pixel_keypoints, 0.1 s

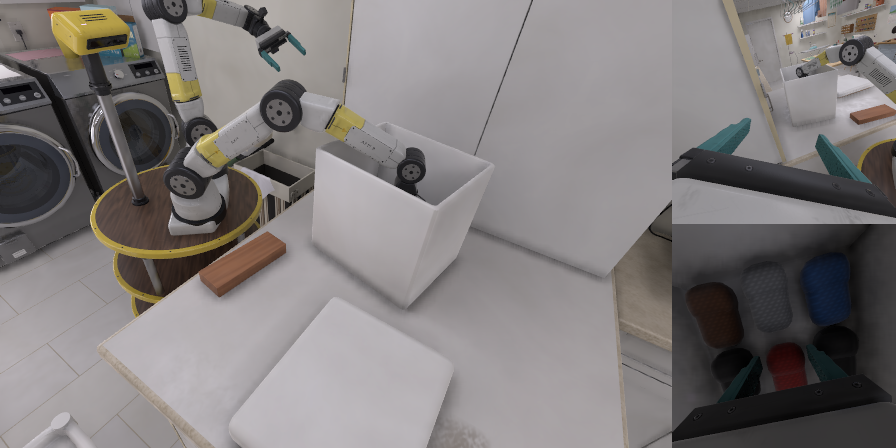R 173 53 1012, -8 78 62, -68 41 -61, 76. L -172 -618 1236, 64 72 -25, -77 61 -21, 110. Camera 710, 8 -78 -62

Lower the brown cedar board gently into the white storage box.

R565465481569501493544529471 L435225500
